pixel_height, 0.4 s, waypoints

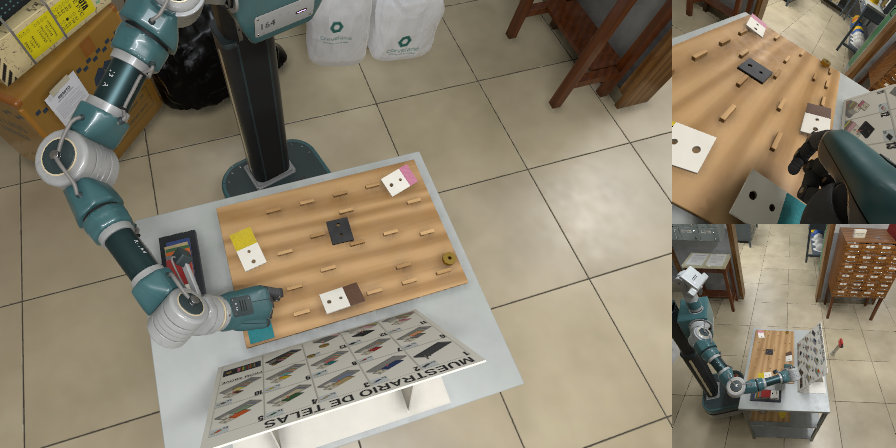R -138 895 242, -6 99 15, 96 2 29, 35, tips 15 13 111, 15 82 112, 6 44 74, -10 41 66, -22 39 59. Base. Camera 946, 3 90 43, 100 -3 0

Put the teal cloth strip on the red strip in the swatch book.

R255313018500500499499t500500500i500500500m500500499r500500499l500500499 B500500500
